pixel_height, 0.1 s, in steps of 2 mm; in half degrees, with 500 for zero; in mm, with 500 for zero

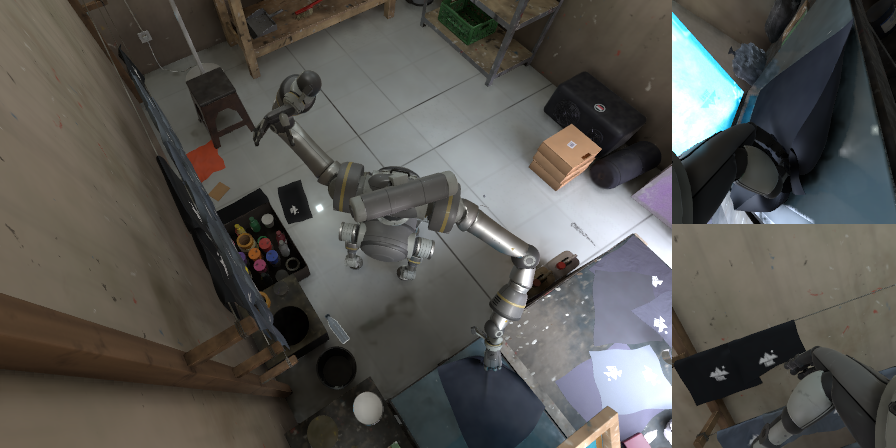R -203 842 669, -2 44 -90, -99 -15 -5, 81, tips 13 -10 103, 18 89 104, 3 90 105, -11 90 102, -24 88 86. L 576 1663 153, 28 95 -12, 26 5 97, 0, tips 16 -45 95, 16 -53 103, 4 -30 100, -11 -45 103, -24 -46 92. Camera 2253, -3 90 44, 100 3 0

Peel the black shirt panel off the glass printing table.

R274142705500500500500 L487362291502500500500t501491495i501515496m501503498r500506499l500506500
